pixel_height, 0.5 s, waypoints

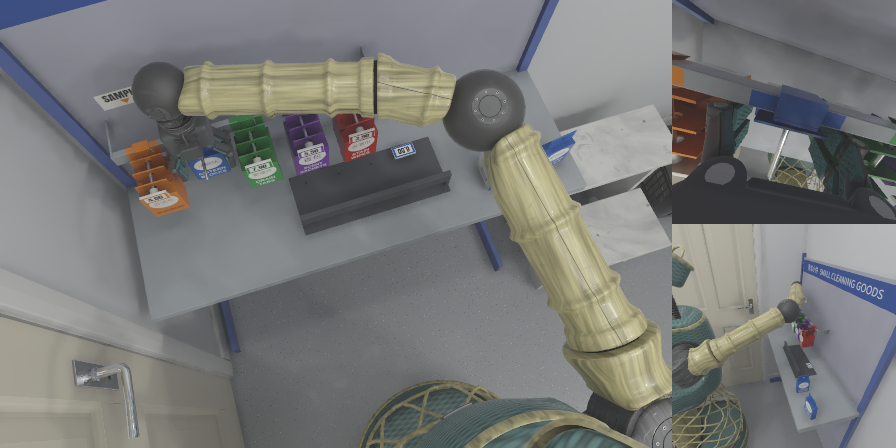R -302 911 466, 1 100 -1, 96 0 29, 82. Camera 1115, -5 94 34, 100 5 0

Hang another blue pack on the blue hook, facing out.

R208142281501500501500
